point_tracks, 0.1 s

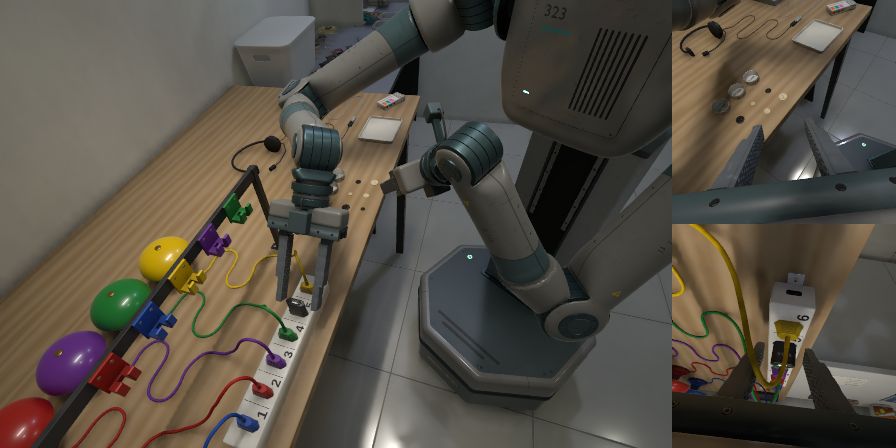R -65 130 613, -13 98 17, 93 18 -31, 56. L 137 -89 742, -19 3 98, 91 -36 19, 59. Camera 596, -12 -67 -73
0: (306.0, 230.3, 0.593)
1: (278.9, 291.5, 0.625)
2: (317.8, 302.0, 0.602)
10: (423.8, 171.0, 0.625)
11: (415.2, 174.8, 0.750)
12: (382.7, 187.4, 0.735)

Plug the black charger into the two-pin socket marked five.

0: (305.6, 229.3, 0.591)
1: (278.5, 290.7, 0.623)
2: (317.5, 301.2, 0.599)
10: (423.7, 171.5, 0.625)
11: (415.1, 175.1, 0.750)
12: (382.6, 187.8, 0.735)
